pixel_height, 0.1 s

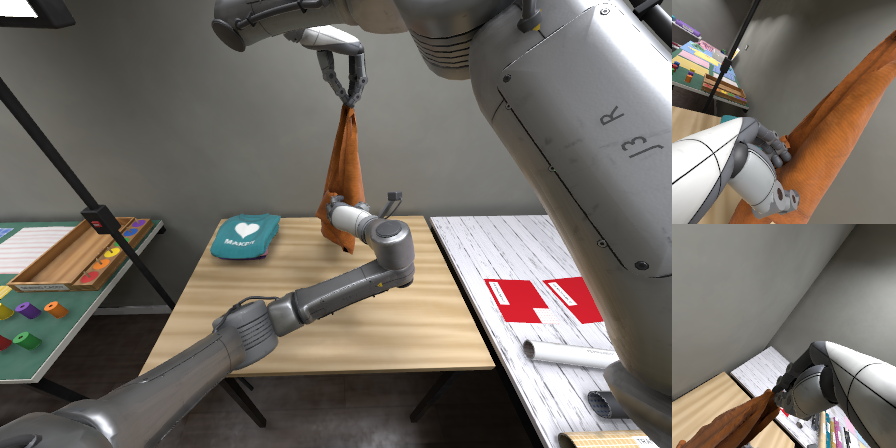R 24 133 571, 20 98 5, 95 -21 23, 0, tips 19 50 133, 26 60 137, 7 54 134, -11 52 131. L 41 392 553, 18 35 92, 98 0 -19, 41, tips 14 -22 134, 25 -79 136, 7 -79 135, -12 -80 132. Base. Camera 677, 0 65 76, 100 0 0

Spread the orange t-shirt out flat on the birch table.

R346098544500500500500t501516492i496483493m500496498r500500500 L349201285500502500501t500500500i500500500m500500500r500501500 B500500500
